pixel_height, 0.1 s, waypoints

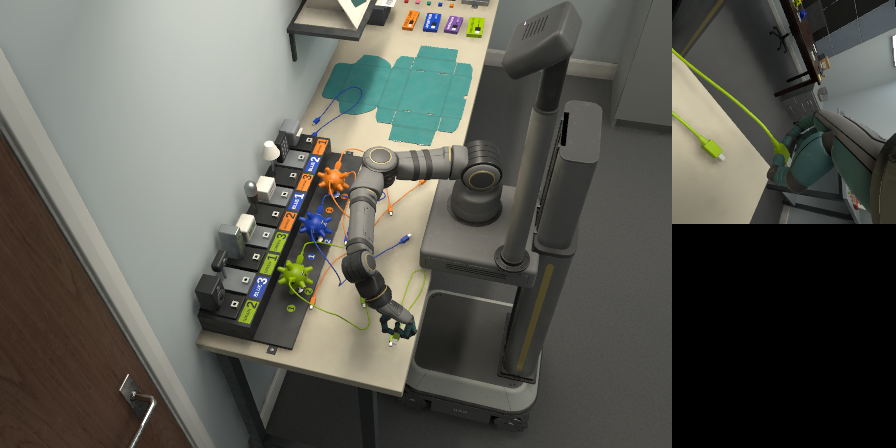R 52 1404 812, -11 95 -29, 94 1 -34, 6, tips 15 26 90, 15 51 91, 5 38 53. Base. Camera 1491, -5 77 64, 100 7 0

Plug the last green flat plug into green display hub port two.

R393319118500514500494t500503499i500497498m500499500 B500500500
